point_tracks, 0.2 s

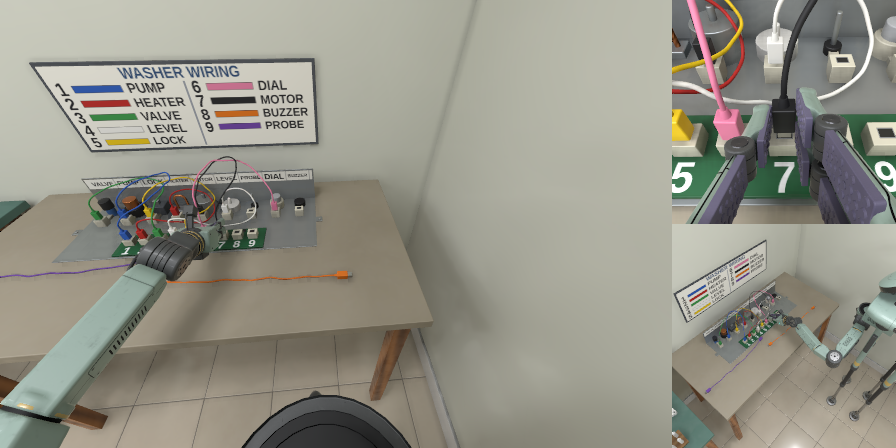R -344 10 718, -8 -23 97, 100 -5 7, 17. Base. Head -5 42. Camera 554, 0 -74 -67
0: (195.5, 238.8, 0.601)
1: (208.3, 226.8, 0.717)
2: (221.5, 226.2, 0.719)
base: (0.000, 0.000, 0.000)
head: (-0.087, 0.732)

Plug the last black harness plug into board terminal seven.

0: (197.0, 241.5, 0.608)
1: (212.5, 229.2, 0.724)
2: (219.6, 228.8, 0.725)
head: (-0.089, 0.732)
